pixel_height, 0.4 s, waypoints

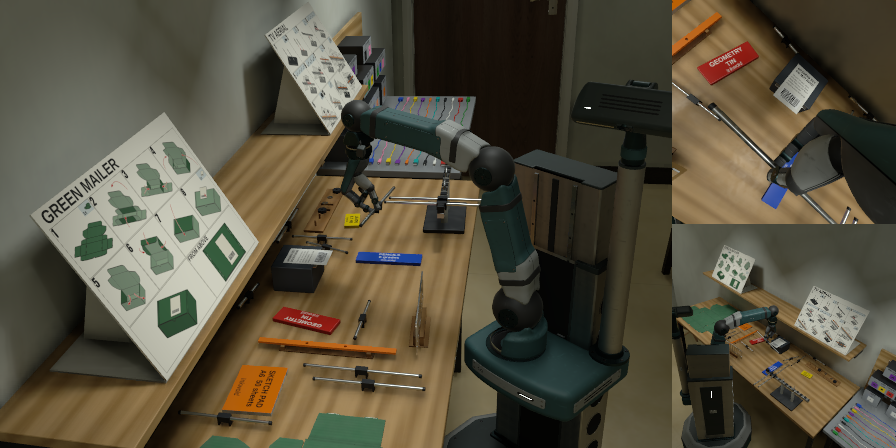R 39 813 1681, 57 80 -18, -76 60 24, 0, tips 16 38 124, 16 56 126, 7 45 63. Base. Camera 1025, -3 45 89, 100 7 0

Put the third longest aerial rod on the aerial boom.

R372207212t502509497i501492497m500500500 B500500424
